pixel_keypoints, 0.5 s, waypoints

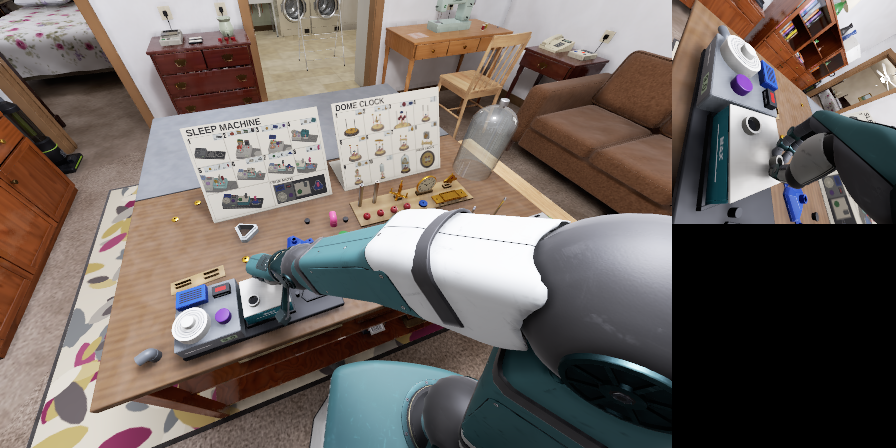R -156 133 625, 3 44 90, -91 -35 20, 10, tips 15 33 124, 24 58 126, 6 59 125. Base. Head 7 50. Camera 653, 0 -65 -76

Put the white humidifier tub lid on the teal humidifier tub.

R422558507445586502428574509t501490500i500512500m500508500 E501500
